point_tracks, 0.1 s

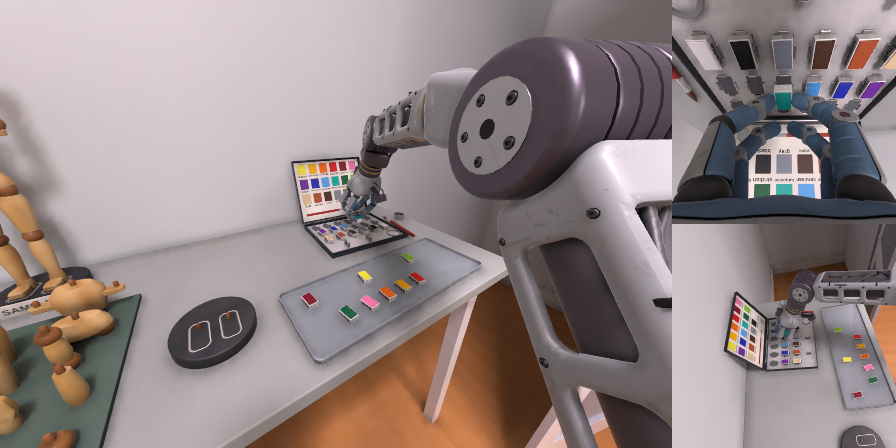R 58 -37 700, -20 68 71, -88 20 -44, 15, tips 18 -16 147, 18 16 147, -18 11 145, -18 -12 145. Base. Head 18 24. Camera 303, 0 -92 -40
0: (364.7, 180.0, 0.615)
1: (358.2, 210.3, 0.707)
2: (348.8, 212.3, 0.692)
3: (0.018, -0.016, 0.147)
4: (0.018, 0.016, 0.147)
5: (-0.018, 0.011, 0.145)
6: (-0.018, -0.012, 0.145)
base: (0.000, 0.000, 0.000)
head: (0.318, 0.413)

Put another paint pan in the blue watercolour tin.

0: (362.8, 179.6, 0.620)
1: (354.8, 209.9, 0.710)
2: (349.4, 211.0, 0.702)
3: (0.018, -0.013, 0.146)
4: (0.018, 0.012, 0.146)
5: (-0.018, 0.013, 0.146)
6: (-0.018, -0.014, 0.146)
base: (0.000, 0.000, -0.001)
